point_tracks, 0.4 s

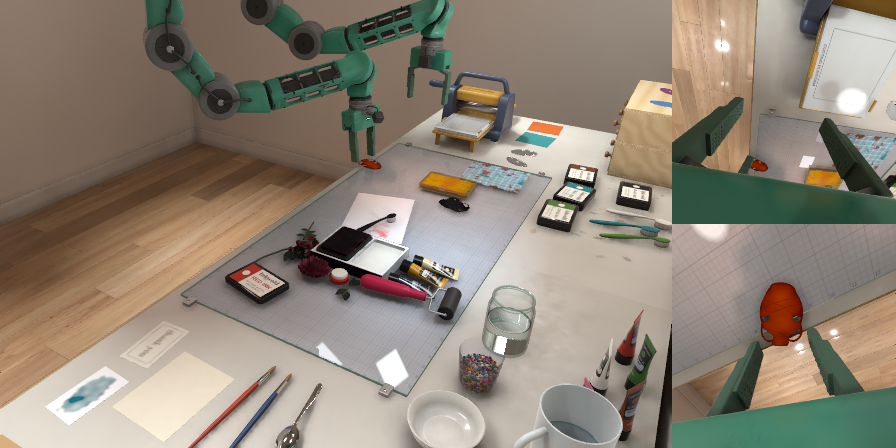R 77 -188 1580, 7 91 41, -68 35 -65, 59. L 273 -382 1680, -1 88 48, 81 29 -51, 104. Base. Camera 624, 2 -87 -49
0: (360.2, 114.1, 1.531)
1: (371.3, 152.5, 1.606)
2: (353.2, 160.0, 1.555)
10: (430.0, 54.8, 1.623)
11: (444.9, 99.4, 1.649)
12: (408.0, 92.1, 1.712)
base: (0.000, 0.000, 0.000)

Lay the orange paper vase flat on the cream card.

0: (360.3, 112.5, 1.528)
1: (371.4, 151.0, 1.603)
2: (353.2, 158.4, 1.553)
